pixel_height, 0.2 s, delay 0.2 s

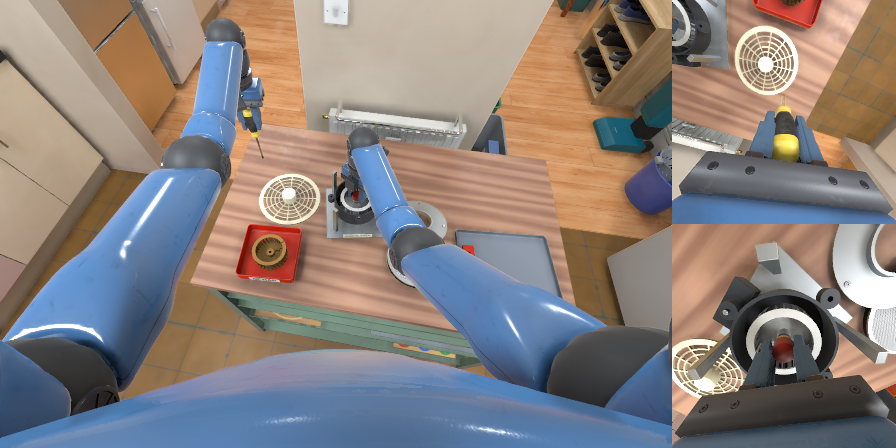R 65 771 532, 0 100 0, 77 0 -63, 28. L -227 583 637, 0 100 0, -100 0 0, 27. Base. Head -1 61. Camera 873, 0 87 49, 100 0 0

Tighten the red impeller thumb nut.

R356194102500601500472 L251122290500500500474 B500500500
